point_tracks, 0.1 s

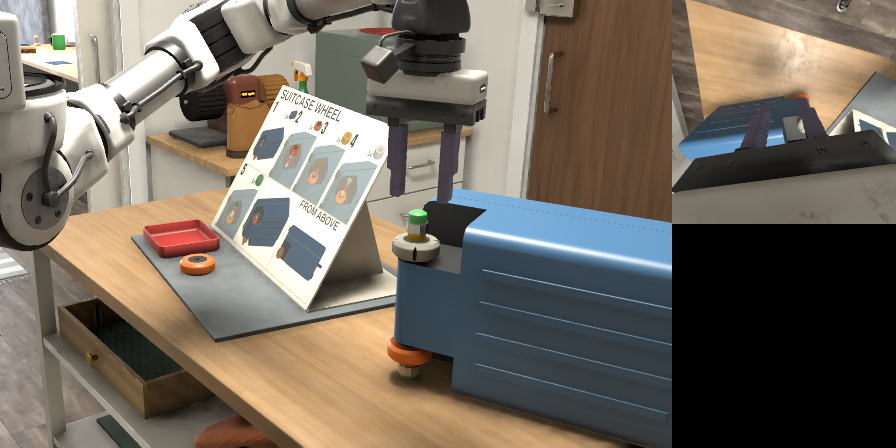R 88 -38 837, -2 95 32, -91 -15 40, 40. Camera 519, 2 -95 -32
0: (427.0, 68.6, 0.799)
1: (448.1, 189.9, 0.825)
2: (392.8, 181.9, 0.849)

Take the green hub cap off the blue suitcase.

0: (426.6, 68.6, 0.850)
1: (447.5, 182.0, 0.879)
2: (393.4, 176.4, 0.896)
